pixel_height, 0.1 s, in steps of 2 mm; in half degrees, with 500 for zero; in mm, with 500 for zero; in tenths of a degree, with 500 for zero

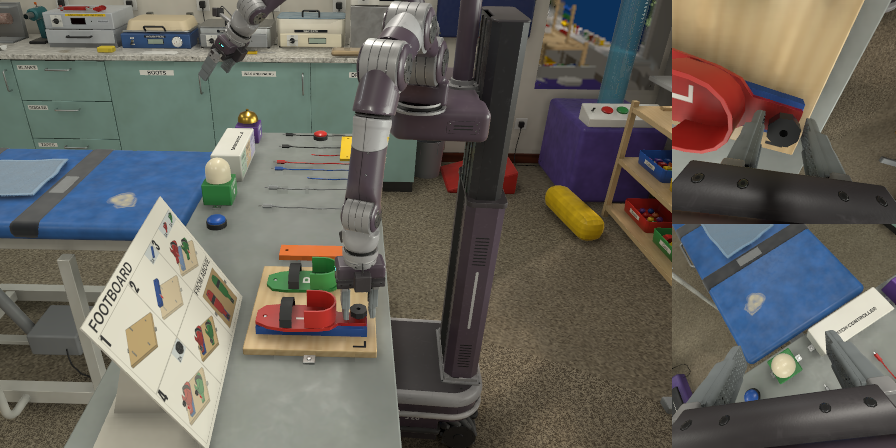R -340 378 1567, -56 78 28, 44 0 90, 91. L 50 705 897, 0 100 -1, 99 0 11, 43. Base. Camera 1571, 0 49 87, 100 0 0

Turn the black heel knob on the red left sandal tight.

L358309433500438501500 B500500500
